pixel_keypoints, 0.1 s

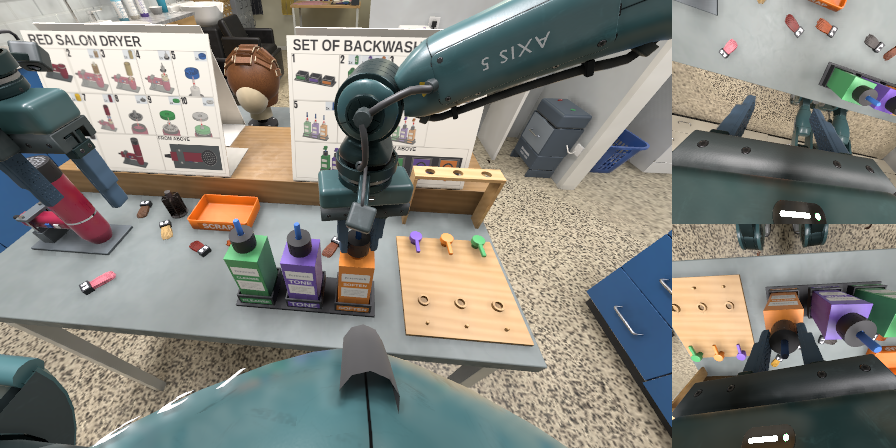R 35 28 394, 0 70 71, -100 7 -7, 35. L -323 -36 324, 0 69 72, 100 2 -2, 76. Base. Head 5 46. Camera 465, 0 -70 -72

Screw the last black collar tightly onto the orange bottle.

R528430500535531482511519522 L155308501 B500500500
